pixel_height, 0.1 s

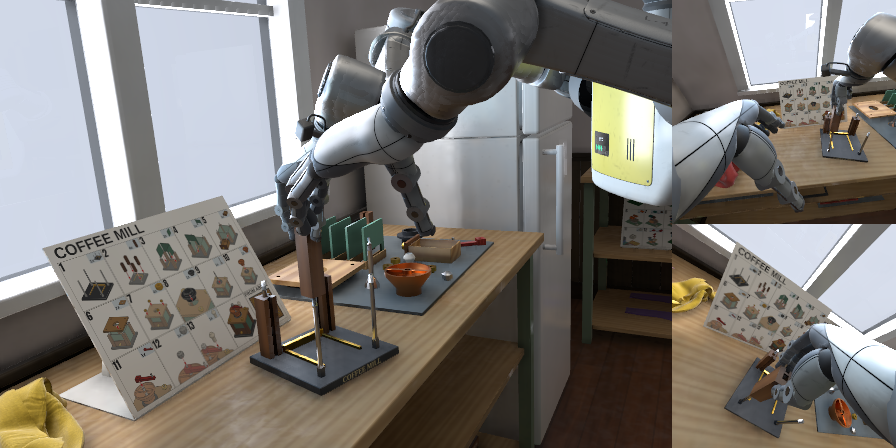R -64 213 890, 2 100 0, -70 2 71, 22, tips 15 30 134, 25 68 135, 7 68 136, -11 47 60. L 23 132 603, 8 86 51, 94 10 -32, 104, tips 9 10 133, 25 -112 135, 6 -113 135, -11 -113 131. Base. Camera 473, -2 23 97, 100 8 0

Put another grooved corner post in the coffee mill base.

R305232257500500500485t502528491i498486496m499485494r500500500 L367213342 B500500500
